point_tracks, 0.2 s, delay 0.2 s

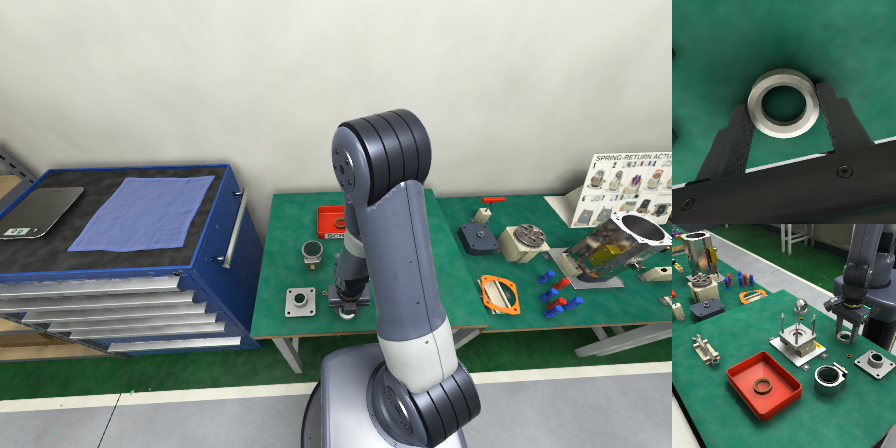R 34 256 744, -1 64 77, 100 -4 4, 51. Base. Head -3 50. Camera 753, 0 -64 -77
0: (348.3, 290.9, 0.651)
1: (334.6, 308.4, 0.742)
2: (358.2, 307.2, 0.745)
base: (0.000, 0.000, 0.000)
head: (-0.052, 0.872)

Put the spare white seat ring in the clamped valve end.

0: (348.7, 287.6, 0.638)
1: (336.2, 305.8, 0.729)
2: (357.1, 304.8, 0.732)
head: (-0.050, 0.870)
